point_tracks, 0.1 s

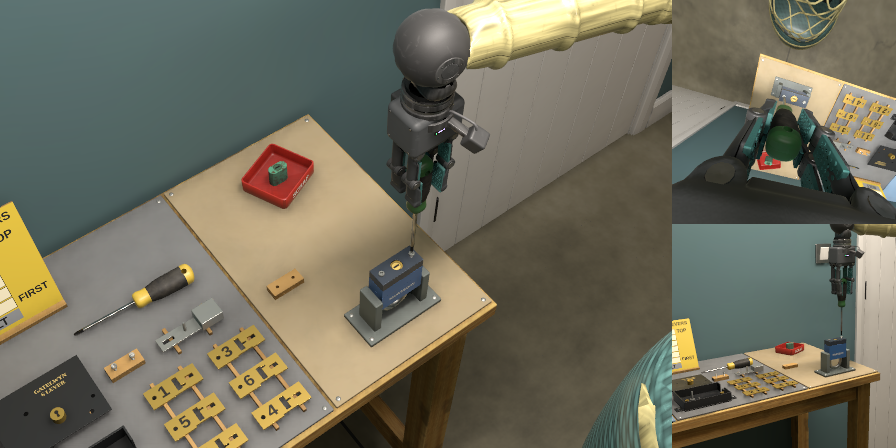R 110 -60 1236, 1 59 81, -80 49 -35, 31. Camera 1262, 0 -59 -80
0: (424.3, 115.0, 1.140)
1: (433.1, 168.5, 1.245)
2: (403.3, 186.7, 1.228)

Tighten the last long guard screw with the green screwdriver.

0: (424.4, 118.8, 1.147)
1: (429.2, 174.3, 1.249)
2: (407.5, 187.2, 1.237)
